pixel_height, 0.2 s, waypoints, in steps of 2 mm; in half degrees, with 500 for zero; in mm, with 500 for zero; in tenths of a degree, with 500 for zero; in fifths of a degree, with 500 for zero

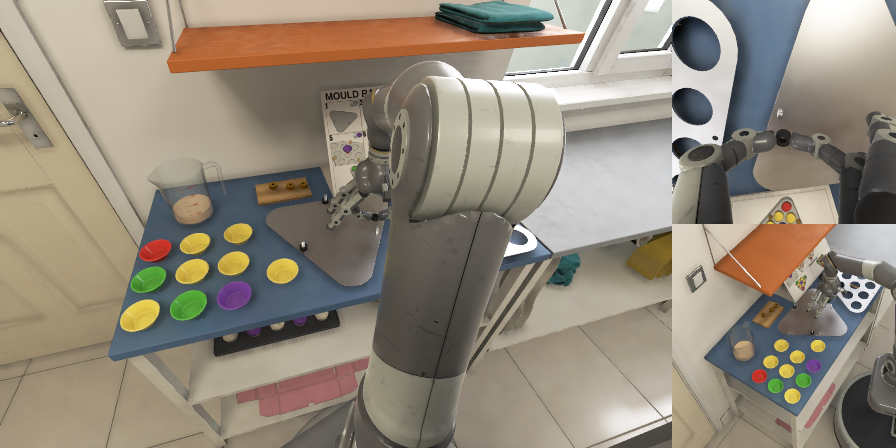R 98 511 587, 0 100 1, -100 0 -2, 15, tips 0 -22 158, 30 111 168, 0 17 160, -30 111 167. Base. Head -31 42. Camera 1319, 0 67 74, 100 0 0

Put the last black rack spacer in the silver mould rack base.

R375218403499500500485t500502499i500500500m500498499r500501500 B500500500 E501500
